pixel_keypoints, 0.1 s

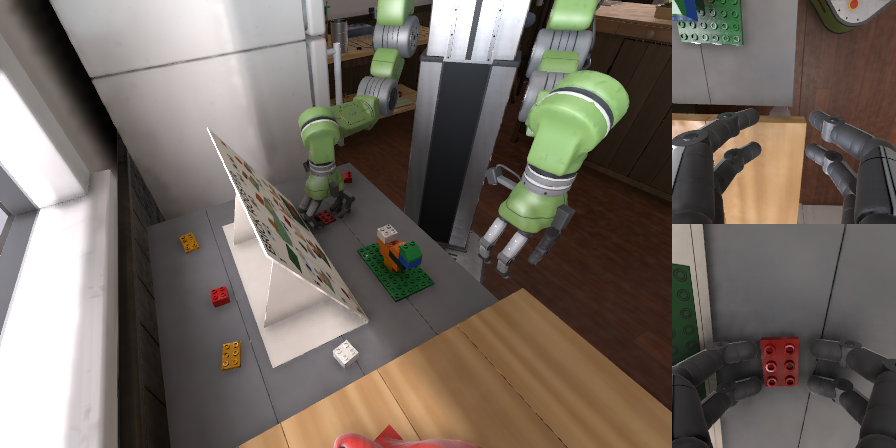R -22 -13 864, 5 75 66, 83 -40 39, 42, tips 18 -29 131, 18 29 130, -18 29 130, -18 -28 130. L 299 57 560, 5 75 66, 89 -34 31, 46, tips 18 31 147, 18 -31 146, -18 -31 146, -18 30 146. Base. Camera 559, -5 -75 -66

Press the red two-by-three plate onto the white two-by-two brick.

R487435502483497505498486499t500507500i500491500m500491500r500509500 L698465500686539498660559501t500500500i500500500m500500500r500500500 B500500500
